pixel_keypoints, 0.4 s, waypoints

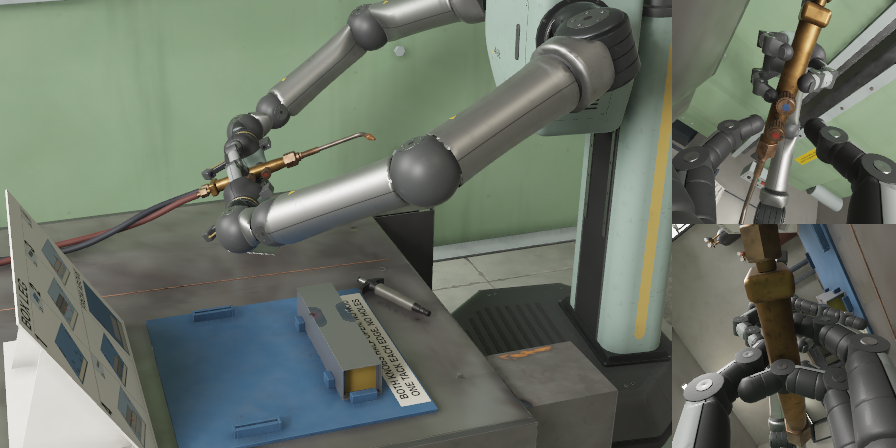R -175 -87 1932, 6 44 -89, 43 80 42, 0, tips 0 -16 147, 23 12 146, 0 -20 106, -23 17 148. L -151 -74 1868, 1 -35 94, -58 -77 -28, 32, tips 0 26 145, 23 -101 130, 0 -24 146, -23 -100 131. Base. Camera 1330, -1 -91 -42

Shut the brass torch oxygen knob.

R408392500404422500409435500t500521491i500490496m500493499r500485493 L406473503398432505427449501t500501500i500499499m500500500r500498499 B500500500
